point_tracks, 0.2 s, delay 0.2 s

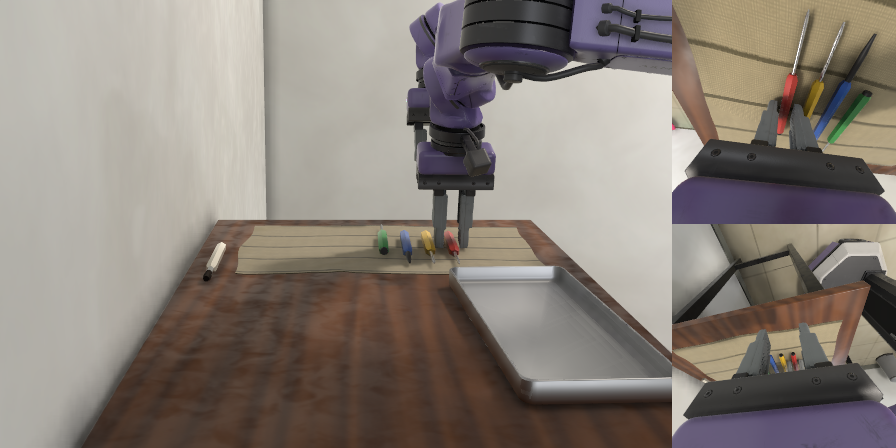R 154 -78 1270, -1 100 -4, 100 1 -3, 42. L 152 16 1114, 0 92 39, -100 -1 3, 21. Base. Camera 280, 0 -98 -22
0: (438.1, 91.5, 1.275)
1: (417.0, 170.7, 1.272)
2: (458.3, 171.0, 1.269)
10: (455.0, 147.8, 1.067)
11: (434.6, 234.6, 1.115)
12: (465.5, 235.0, 1.114)
base: (0.000, 0.000, 0.000)

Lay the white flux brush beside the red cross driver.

0: (438.1, 91.5, 1.275)
1: (416.9, 170.7, 1.271)
2: (458.3, 171.0, 1.269)
10: (453.9, 131.3, 1.062)
11: (433.5, 219.3, 1.109)
12: (464.6, 219.6, 1.108)
